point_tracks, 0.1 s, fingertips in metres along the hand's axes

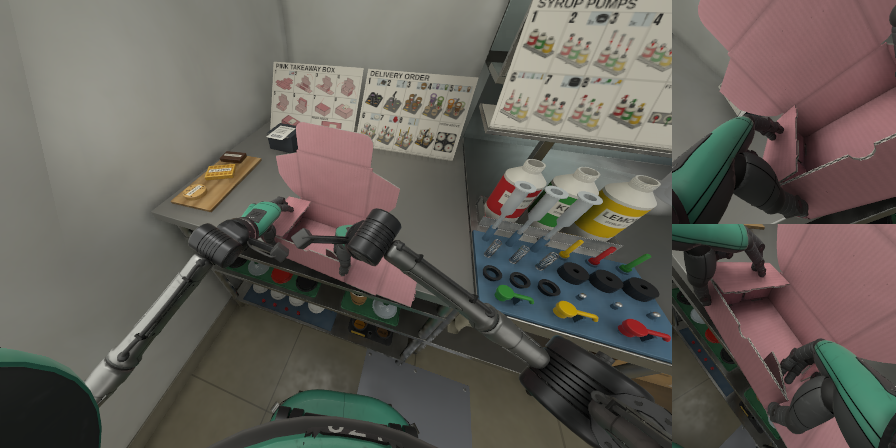R 13 90 521, -10 73 67, -7 -68 73, 32, tips 15 24 124, 24 71 126, 6 71 126, -10 40 66, -21 39 59. L -146 14 589, 7 36 93, -25 91 -33, 93, tips 14 1 125, 24 -108 123, 6 -107 123, -10 -42 59, -21 -40 53. Base. Head 7 42. Camera 508, -1 -68 -73
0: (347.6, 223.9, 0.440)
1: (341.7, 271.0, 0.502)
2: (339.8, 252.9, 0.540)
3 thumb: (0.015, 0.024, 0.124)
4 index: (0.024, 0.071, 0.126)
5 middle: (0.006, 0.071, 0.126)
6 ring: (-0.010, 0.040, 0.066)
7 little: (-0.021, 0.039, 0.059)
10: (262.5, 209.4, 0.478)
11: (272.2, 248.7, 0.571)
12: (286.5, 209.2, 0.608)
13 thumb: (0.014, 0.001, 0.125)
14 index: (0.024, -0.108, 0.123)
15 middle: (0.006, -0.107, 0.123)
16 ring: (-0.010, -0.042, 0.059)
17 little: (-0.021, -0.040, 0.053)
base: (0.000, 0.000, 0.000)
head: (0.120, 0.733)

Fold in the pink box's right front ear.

0: (350.9, 216.5, 0.421)
1: (351.4, 270.2, 0.477)
2: (345.0, 242.0, 0.533)
3 thumb: (0.015, 0.010, 0.124)
4 index: (0.024, 0.089, 0.125)
5 middle: (0.006, 0.085, 0.126)
10: (265.1, 212.5, 0.493)
11: (273.7, 250.1, 0.583)
12: (286.6, 217.2, 0.621)
13 thumb: (0.015, -0.002, 0.126)
14 index: (0.023, -0.097, 0.127)
15 middle: (0.006, -0.094, 0.126)
